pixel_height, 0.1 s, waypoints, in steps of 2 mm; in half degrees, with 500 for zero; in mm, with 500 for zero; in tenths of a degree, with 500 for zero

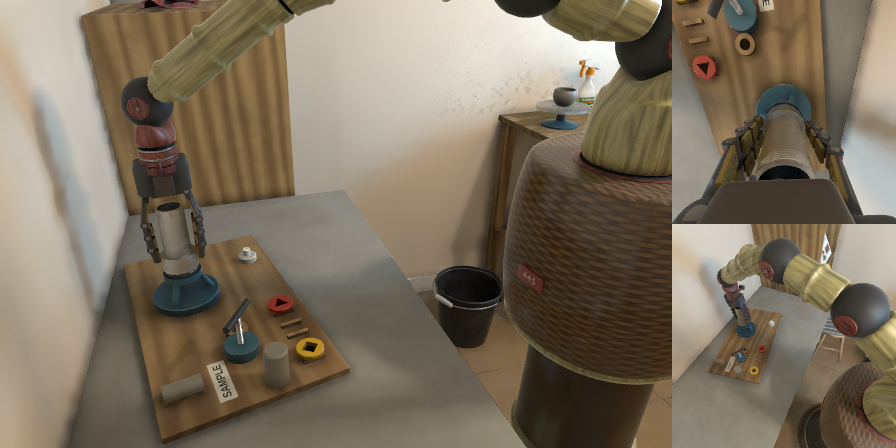R -311 464 807, 1 100 1, -94 1 -35, 67. Base. Camera 1441, -1 46 89, 100 2 0

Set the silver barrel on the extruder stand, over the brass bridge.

R176249487500608500489 B501499500
